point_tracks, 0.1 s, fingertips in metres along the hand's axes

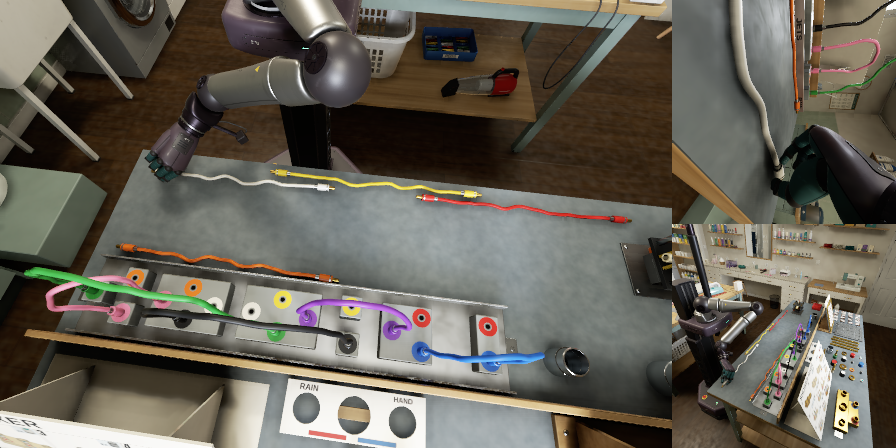R -420 -132 751, -75 23 61, -11 87 -47, 11, tips 15 28 125, 15 65 125, 7 44 74, -10 40 66, -21 39 60. Base. Camera 1506, 1 -42 -91
0: (186.0, 150.8, 0.677)
1: (166.1, 164.3, 0.758)
2: (161.3, 174.4, 0.743)
3 thumb: (0.015, 0.028, 0.125)
4 index: (0.015, 0.065, 0.125)
5 middle: (0.007, 0.044, 0.074)
6 ring: (-0.010, 0.040, 0.066)
7 little: (-0.021, 0.039, 0.060)
base: (0.000, 0.000, 0.000)

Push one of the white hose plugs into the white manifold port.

0: (186.5, 151.5, 0.680)
1: (166.6, 165.0, 0.761)
2: (161.9, 175.0, 0.746)
